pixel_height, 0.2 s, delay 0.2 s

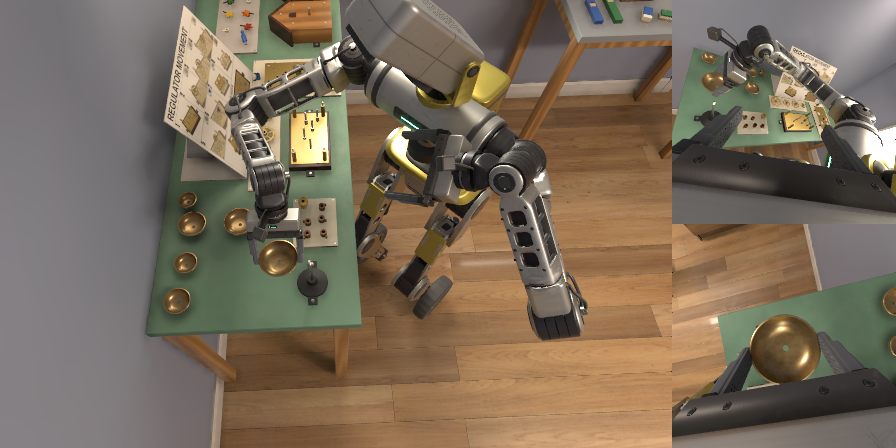R -140 954 418, 1 91 -42, -100 0 -4, 89. L 116 712 500, -77 47 42, 28 -34 90, 110. Base. Camera 1118, -1 88 47, 100 1 0

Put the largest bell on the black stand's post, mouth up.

R304253180499494500490 L400164406 B500500500
